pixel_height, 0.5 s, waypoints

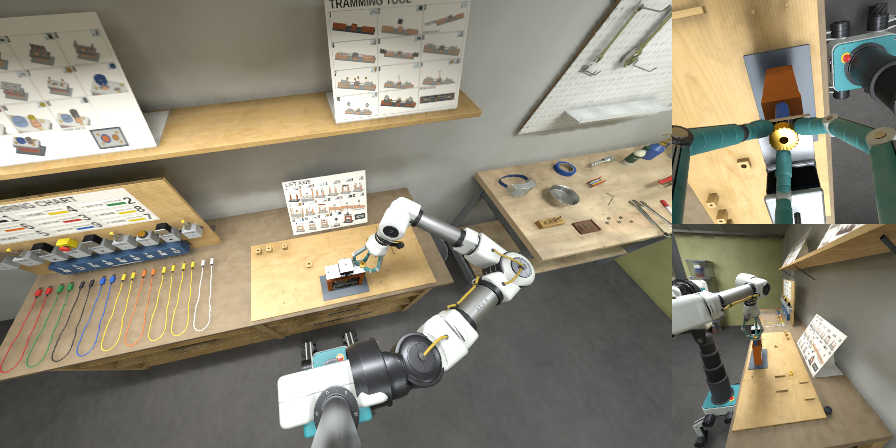R 105 851 351, -23 97 -5, -45 -15 -88, 23, tips 0 -18 199, 16 8 199, -16 9 200. Base. Camera 1076, 0 84 54, 100 0 0

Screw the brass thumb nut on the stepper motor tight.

R362263224468631494484t500510497i488494496m513490494 B500500500
